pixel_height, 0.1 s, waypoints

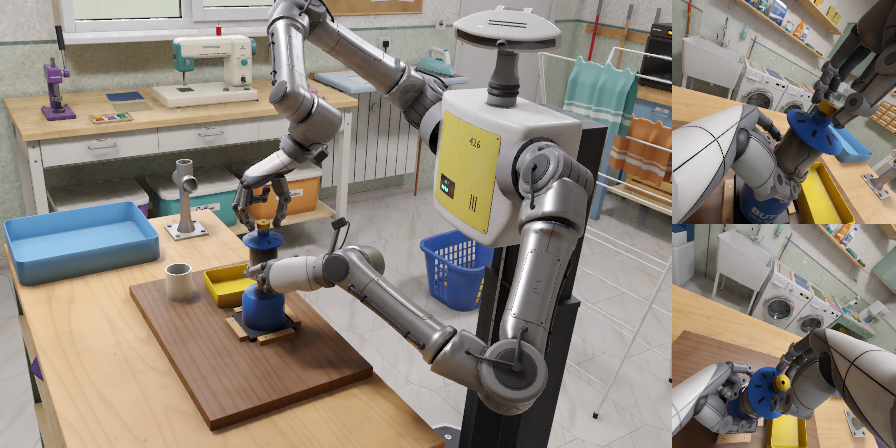R -121 550 1215, 1 100 -1, -99 1 -16, 34, tips 14 25 134, 26 75 135, 7 75 135, -11 43 70. L -114 654 1206, -43 46 78, 88 1 48, 42, tips 12 -12 134, 16 -90 135, 7 -49 67, -11 -47 60. Base. Camera 818, 2 41 91, 100 -4 0

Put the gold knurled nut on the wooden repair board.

R262221268502604500501t500501500i500500500m500501500r500500500 L265270162500500499485t503491500i500510499m500500500r500500500 B500501500
